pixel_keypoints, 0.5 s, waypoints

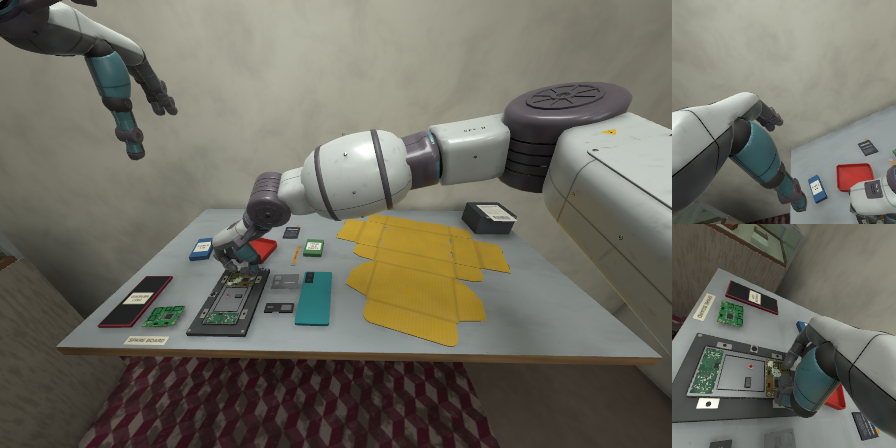R -243 124 575, -2 84 54, -92 -23 32, 2, tips 24 42 134, 27 75 135, 9 54 92. L -322 -173 390, -7 62 78, 13 78 -61, 119, tips 22 14 152, 30 -130 154, 6 -130 154. Base. Camera 1248, 0 -85 -52

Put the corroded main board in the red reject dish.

R397503543409560540404560528t500500500i500499500m500500500 L264220500 B500500500
